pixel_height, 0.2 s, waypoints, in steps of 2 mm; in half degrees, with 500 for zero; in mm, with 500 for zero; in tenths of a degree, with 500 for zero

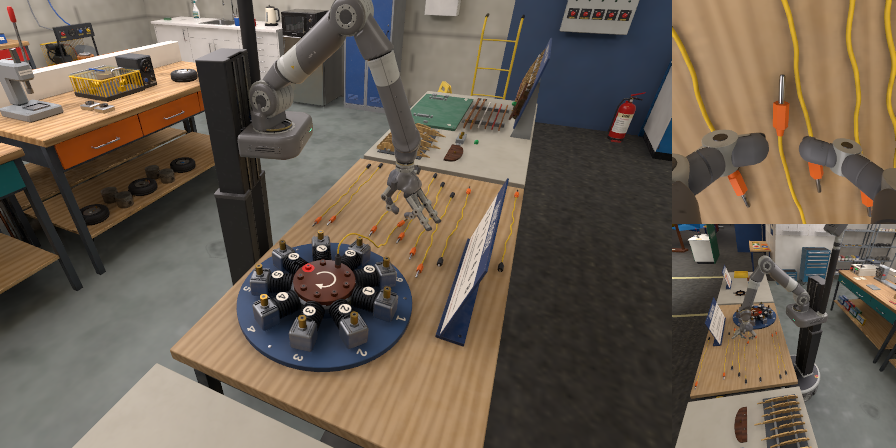R 228 754 1186, 3 100 -2, 74 -3 -67, 24, tips 0 -25 158, 30 124 157, 0 23 160, -30 125 157. Base. Camera 1644, 0 56 83, 100 0 0

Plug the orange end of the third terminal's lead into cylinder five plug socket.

R401219432500499500500t500500499i500500500m500500500r500500500 B500500500
